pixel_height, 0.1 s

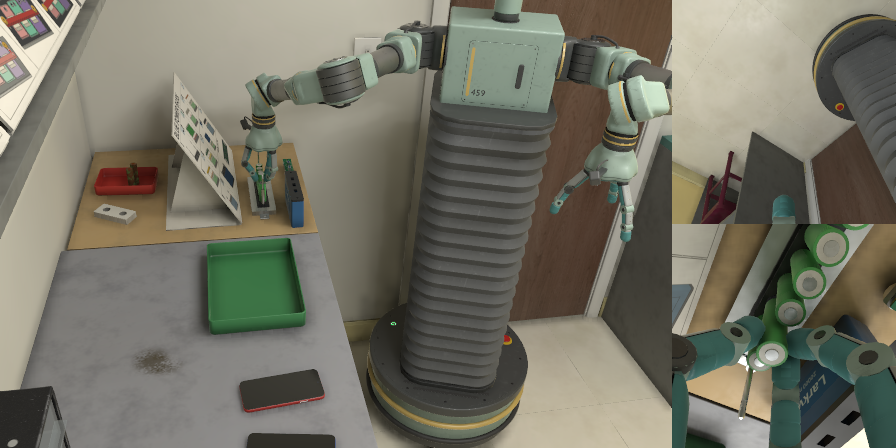R -163 844 1528, -2 100 2, 98 2 18, 10, tips 0 -22 148, 7 5 146, -7 5 146. L 545 670 1101, 0 100 0, -98 0 17, 142, tips 0 82 147, 71 -41 147, -71 -41 147. Base. Camera 929, 2 54 84, 100 -3 0

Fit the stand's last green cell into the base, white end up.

R263175083500500500490t500512495i495493496m504494497 L596212258 B500500500
